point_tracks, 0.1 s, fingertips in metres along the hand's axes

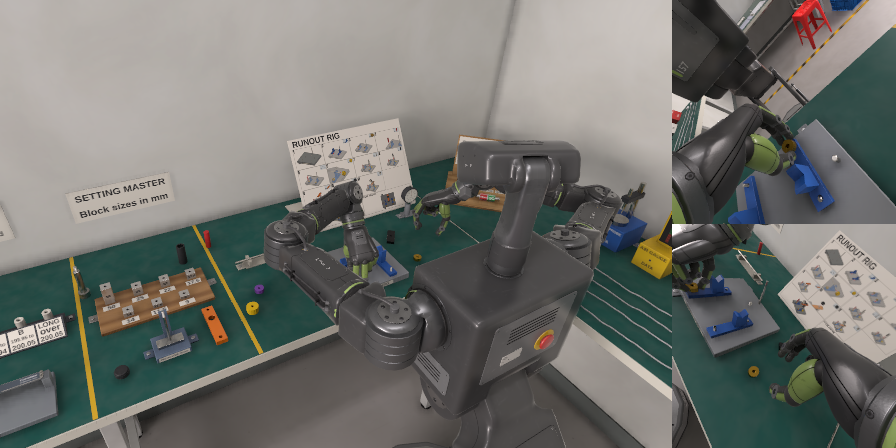R 270 11 1366, -14 87 47, -87 -33 36, 44, tips 15 17 124, 24 76 126, 6 76 125, -10 40 66, -21 39 60. L 51 144 1254, -1 83 56, -35 -53 77, 16, tips 16 -30 124, 25 -61 126, 6 -61 125, -10 -43 56, -22 -42 51. Base. Camera 882, 2 -82 -57
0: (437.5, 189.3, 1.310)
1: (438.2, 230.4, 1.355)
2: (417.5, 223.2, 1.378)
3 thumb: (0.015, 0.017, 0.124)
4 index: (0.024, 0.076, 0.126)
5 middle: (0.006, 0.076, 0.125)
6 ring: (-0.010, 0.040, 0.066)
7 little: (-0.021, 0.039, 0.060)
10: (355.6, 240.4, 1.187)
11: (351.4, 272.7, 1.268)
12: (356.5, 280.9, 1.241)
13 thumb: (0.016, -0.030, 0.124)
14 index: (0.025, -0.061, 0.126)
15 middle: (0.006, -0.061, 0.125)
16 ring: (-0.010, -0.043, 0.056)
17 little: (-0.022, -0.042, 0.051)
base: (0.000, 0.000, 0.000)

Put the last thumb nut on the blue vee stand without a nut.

0: (435.9, 196.9, 1.306)
1: (439.5, 235.7, 1.361)
2: (417.8, 230.4, 1.378)
6 ring: (-0.010, 0.040, 0.065)
7 little: (-0.022, 0.039, 0.059)
10: (356.1, 239.9, 1.188)
11: (352.6, 273.7, 1.263)
12: (355.5, 278.5, 1.247)
13 thumb: (0.014, -0.043, 0.121)
14 index: (0.022, -0.051, 0.122)
15 middle: (0.006, -0.053, 0.122)
